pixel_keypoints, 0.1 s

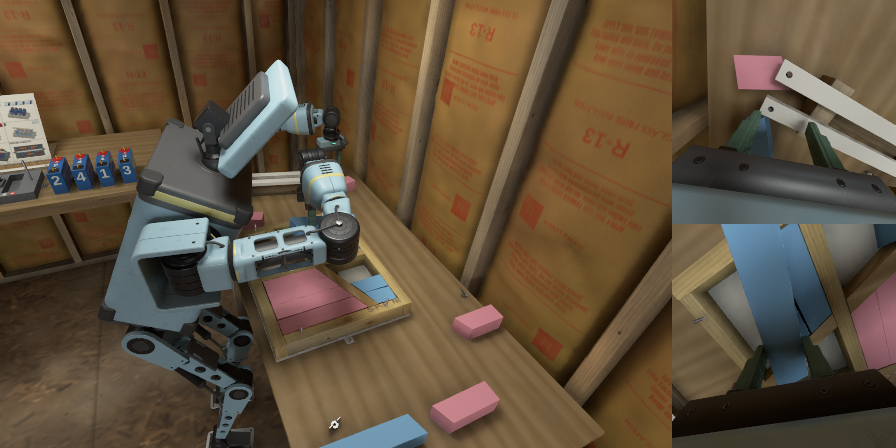R -78 -15 1206, -4 81 59, 14 58 -80, 49. L -24 -253 1598, -4 81 59, -90 22 -37, 63. Base. Camera 843, 4 -81 -59

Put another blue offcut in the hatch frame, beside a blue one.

R469438520467479515472493524 L493363530485405526500398531 B500500500
